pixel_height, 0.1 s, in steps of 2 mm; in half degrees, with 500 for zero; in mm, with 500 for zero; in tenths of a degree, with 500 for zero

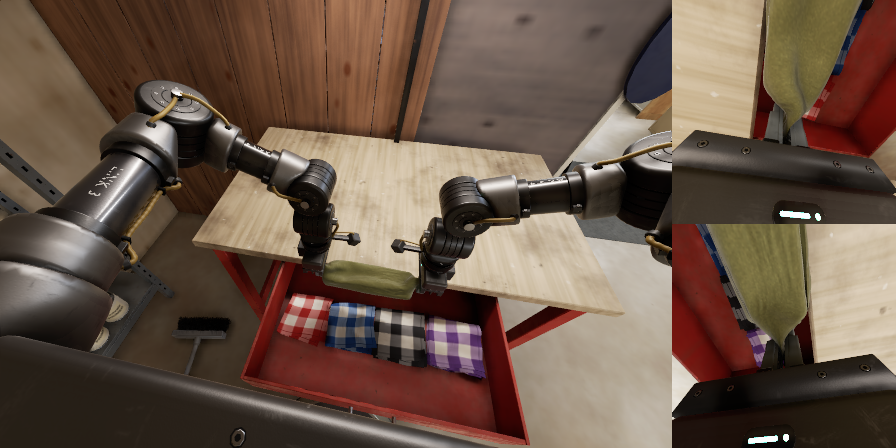R 215 600 289, 0 100 0, 18 0 98, 5. L -43 600 338, 0 100 -1, -18 -1 -98, 5. Base. Camera 1457, 0 77 64, 100 0 0

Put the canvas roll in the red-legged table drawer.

R419297424498500500495 L317279424498500501502 B500500500
